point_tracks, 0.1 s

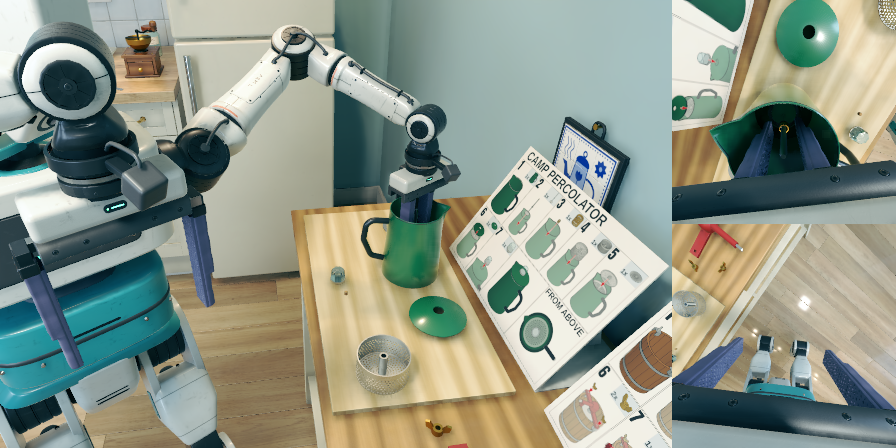R -201 100 514, -1 83 56, -78 34 -52, 128. L 166 27 1066, -1 83 56, -78 34 -52, 35. Camera 725, 1 -83 -56
0: (114.0, 223.9, 0.447)
1: (207.3, 289.9, 0.552)
2: (66.2, 353.4, 0.476)
10: (417.7, 187.2, 0.999)
11: (402.9, 240.2, 1.052)
12: (420.9, 231.1, 1.081)

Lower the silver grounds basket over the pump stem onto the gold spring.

0: (114.2, 223.8, 0.447)
1: (207.4, 289.9, 0.552)
2: (66.3, 353.2, 0.476)
10: (418.9, 177.7, 0.987)
11: (403.8, 231.7, 1.040)
12: (422.0, 222.7, 1.069)
